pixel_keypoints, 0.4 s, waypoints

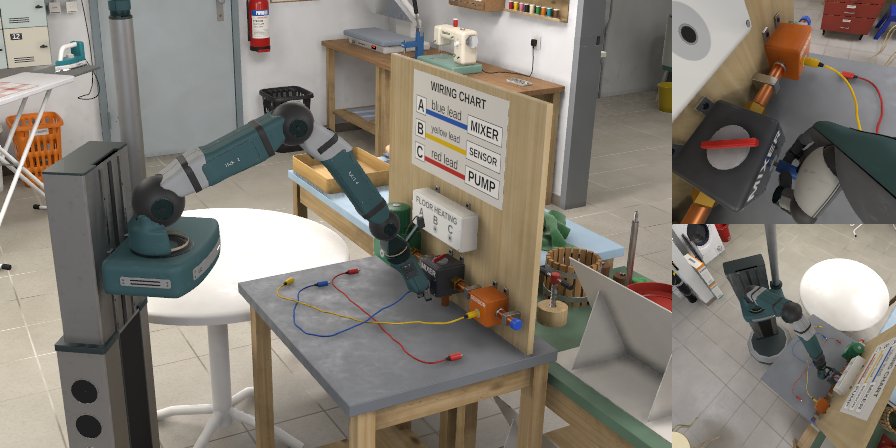R 221 164 2291, 23 36 90, 37 82 -43, 0, tips 14 37 103, 18 59 107, 6 45 63. Base. Camera 1857, -1 -93 -36

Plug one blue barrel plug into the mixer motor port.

R579570501586588500587594502t505515493i504482489m500500500 B500500500
